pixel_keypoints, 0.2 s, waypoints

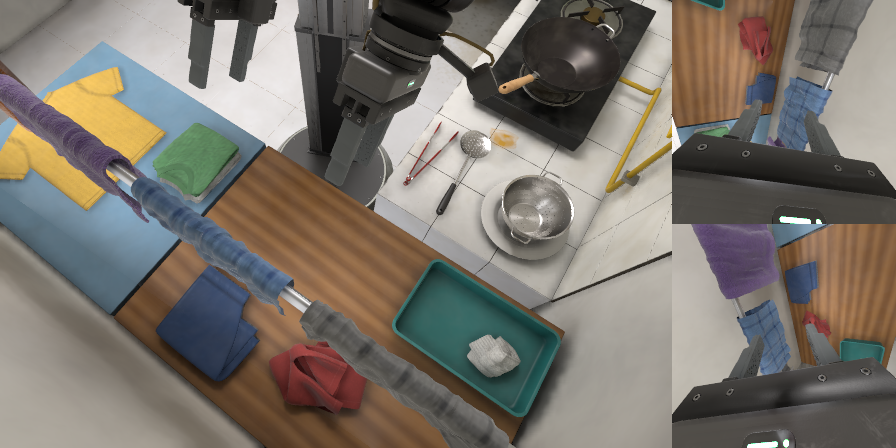R -147 -190 506, -33 74 58, 48 -40 78, 60. L 18 -70 456, -32 74 59, -48 40 -78, 60. Base. Camera 1751, -1 -38 -93

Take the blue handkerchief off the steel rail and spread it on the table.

R391133482353291491398277489 L550263482490437486526401493 B500500500
